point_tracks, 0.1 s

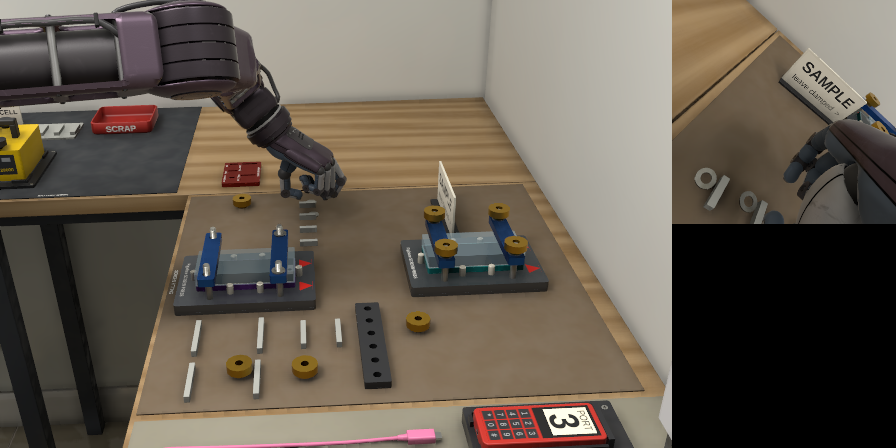R -34 -33 1126, 1 88 48, 100 2 -6, 15, tips 15 20 91, 14 59 92, 5 37 62, -8 34 55, -18 32 50. Base. Camera 537, -2 -88 -48
0: (308.7, 120.9, 1.068)
1: (298.9, 199.6, 1.127)
2: (323.5, 200.0, 1.124)
3: (0.015, 0.020, 0.091)
4: (0.014, 0.059, 0.092)
5: (0.005, 0.037, 0.062)
6: (-0.008, 0.034, 0.055)
7: (-0.018, 0.032, 0.050)
base: (0.000, 0.000, 0.000)

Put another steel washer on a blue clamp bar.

0: (310.3, 123.2, 1.079)
1: (300.6, 200.6, 1.139)
2: (324.9, 201.6, 1.135)
3: (0.015, 0.019, 0.091)
7: (-0.018, 0.032, 0.049)
